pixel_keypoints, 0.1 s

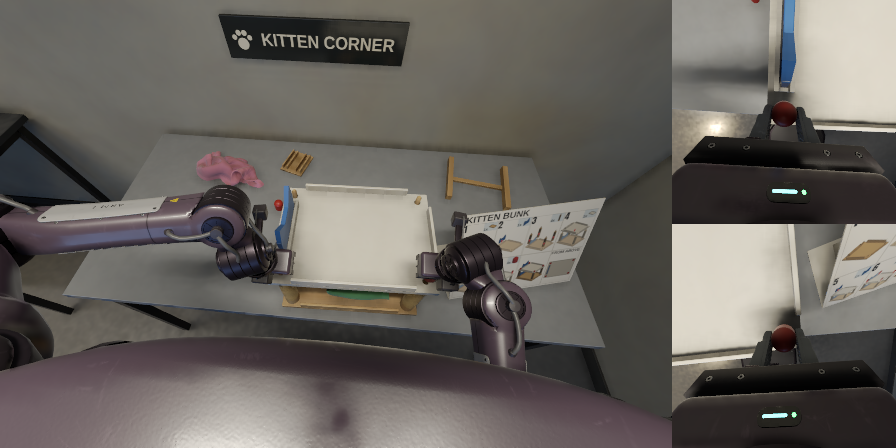R 222 114 633, 3 29 96, 99 8 -6, 32. L -137 91 634, 3 20 98, 100 8 -5, 33. Base. Camera 879, 0 -52 -85

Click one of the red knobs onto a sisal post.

R613563510589572507598573510 L425551500445558501436556498 B500500500
